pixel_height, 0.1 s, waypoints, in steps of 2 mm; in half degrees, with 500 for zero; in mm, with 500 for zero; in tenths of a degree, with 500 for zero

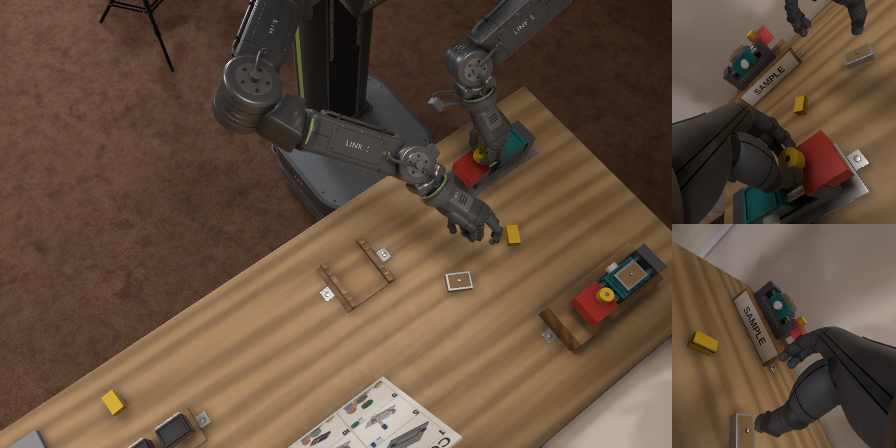R 257 1030 415, 22 93 -29, 88 -32 -34, 62, tips 12 2 105, 20 76 105, 5 76 105, -9 34 55, -18 32 50. L 290 1045 593, 0 100 1, -65 0 76, 17, tips 13 -25 105, 20 -55 105, 5 -54 105, -8 -36 47, -18 -35 43. Base. Camera 1955, 0 92 39, 100 0 0

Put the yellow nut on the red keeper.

R473231463501501500501t500500500i500500500m500500500r500500500l500500500 L481152455500500500486t502486496i499508498m500505498r500502501l501501501 B499500500
